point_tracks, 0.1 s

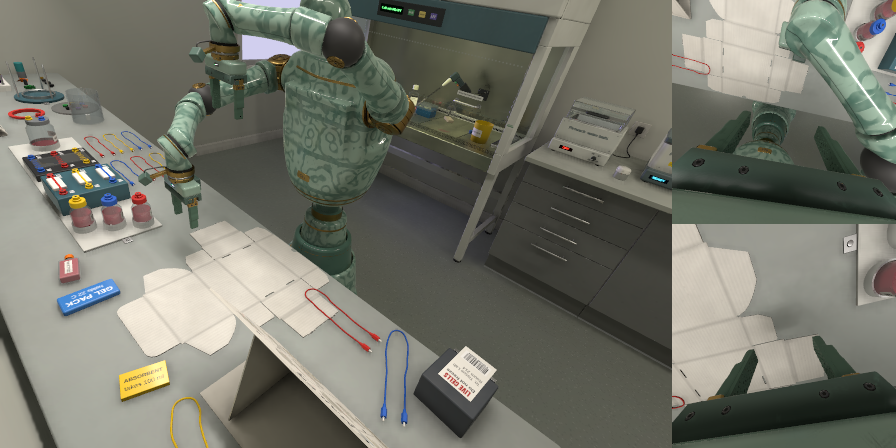R -420 -21 993, -13 82 55, -72 -46 52, 77. L -280 -297 914, -13 83 55, -73 -46 52, 89. Base. Camera 705, 13 -82 -55
0: (180.3, 177.2, 0.927)
1: (193.9, 223.7, 0.968)
2: (176.4, 208.0, 1.018)
10: (224.2, 57.1, 0.848)
11: (214.6, 101.6, 0.942)
12: (238.7, 113.9, 0.886)
base: (0.000, 0.000, 0.000)

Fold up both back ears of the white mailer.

0: (182.7, 193.7, 0.951)
1: (192.9, 235.8, 0.999)
2: (180.7, 224.5, 1.034)
10: (226.8, 75.2, 0.824)
11: (217.2, 119.3, 0.916)
12: (240.9, 132.4, 0.863)
